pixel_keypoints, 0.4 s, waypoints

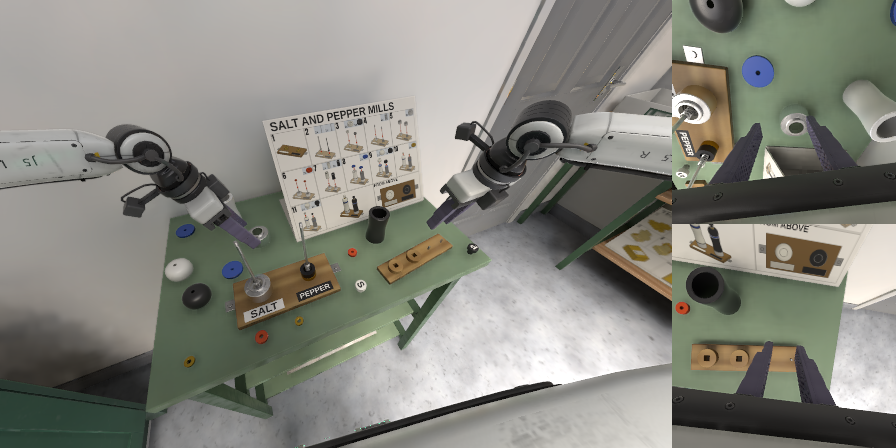R 249 -9 536, -11 46 88, 91 -30 28, 34. L -214 21 537, 27 50 82, -63 -55 54, 67. Base. Camera 469, 0 -69 -72

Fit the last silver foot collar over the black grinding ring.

R635449500593498500611488500 L386455548411485539426513543 B500500500
